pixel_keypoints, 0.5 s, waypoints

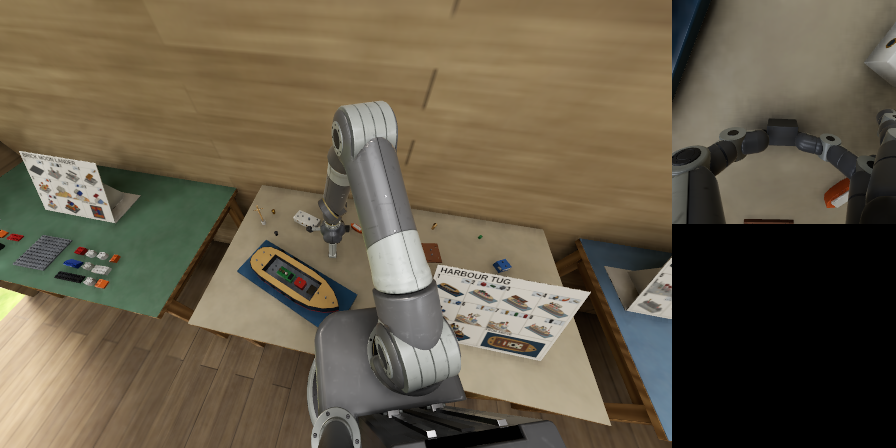R -13 93 1036, -1 56 83, 1 -83 56, 28, tips 0 -29 158, 30 112 167, 0 23 160, -30 117 164. Base. Camera 925, 0 -57 -82

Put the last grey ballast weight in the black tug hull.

R496504477496531483496521475t500506498i500491505m500490497r500496503 B500500501
